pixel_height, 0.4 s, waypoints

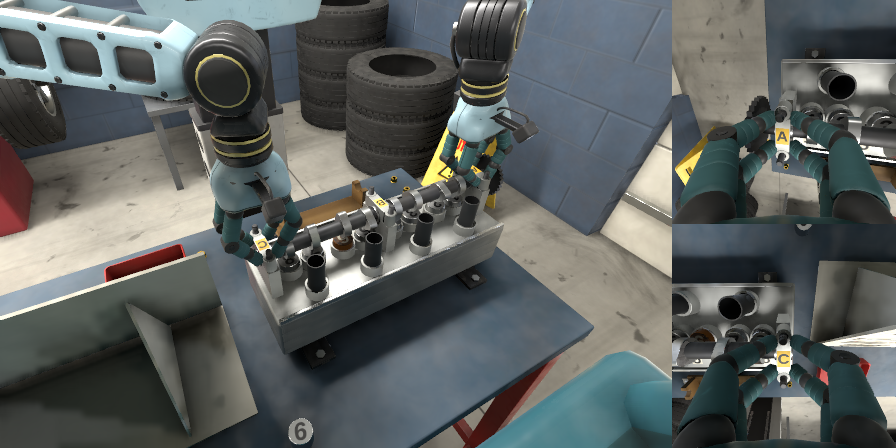R -96 336 342, 0 100 0, -88 0 -48, 10, tips 19 -13 131, 19 13 131, -19 13 131, -19 -14 130. L 225 339 514, 17 98 9, -86 19 -47, 9, tips 19 12 130, 19 -14 131, -19 -14 131, -19 12 131. Base. Camera 509, 0 66 75, 100 0 0

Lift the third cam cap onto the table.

R261238179500500500490t500523487i500466477m500466477r500533479 L473166177499500502491t500481490i500531482m500530483r500471482 B500500500
